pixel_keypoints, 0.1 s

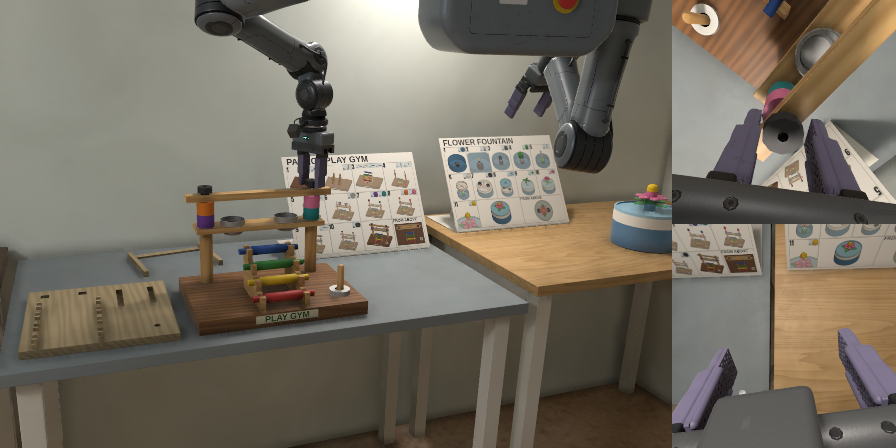R 484 -289 1716, -28 71 65, 86 -12 50, 94. L -59 -104 1628, -4 96 27, -78 -20 60, 41. Base. Camera 615, 3 -96 -28

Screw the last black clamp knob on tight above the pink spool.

R709271500 L476361500463434493486436507
